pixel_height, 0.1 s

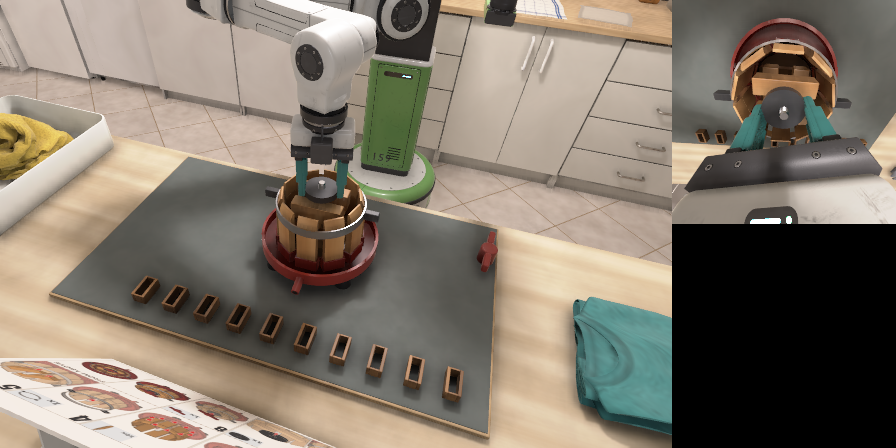R -3 446 558, 0 100 0, 100 0 -3, 53. Base. Camera 614, 3 69 72, 100 -5 0

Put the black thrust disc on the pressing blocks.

R321188163500500500490
